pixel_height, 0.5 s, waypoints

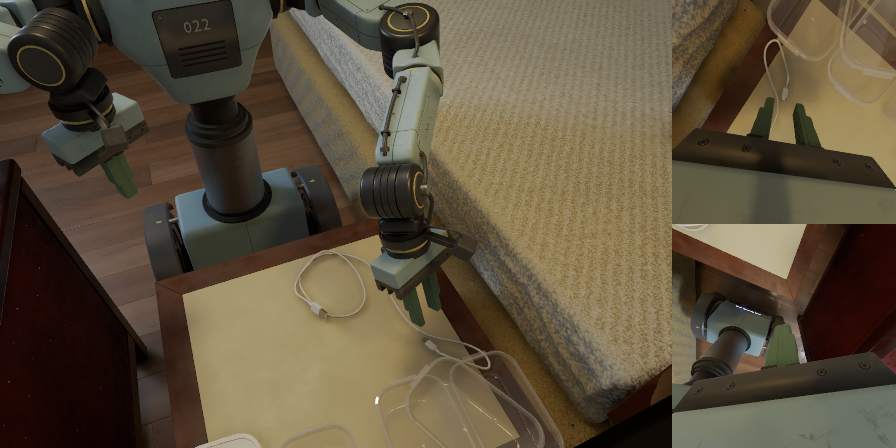R -311 445 470, 1 100 0, -56 0 -83, 0. L 126 593 352, 28 92 -29, -73 0 -68, 28. Camera 672, -1 75 66, 100 2 0

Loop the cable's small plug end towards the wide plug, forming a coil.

R126187227500500500501 L427337024480500482500
